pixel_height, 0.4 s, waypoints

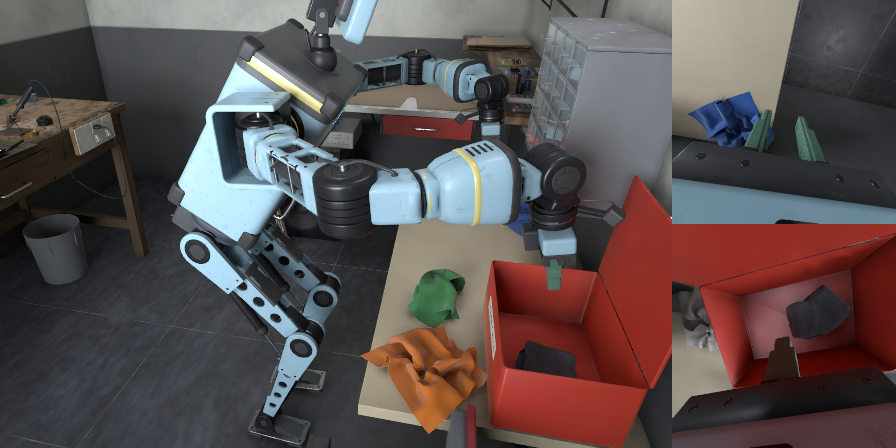R 370 490 681, 22 97 1, -19 5 -98, 0. L 448 536 1346, 11 99 -2, 23 0 97, 35. Base. Camera 672, 0 49 87, 100 0 0

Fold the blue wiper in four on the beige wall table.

R541277182498492502534 L489159135500500502500 B500500500
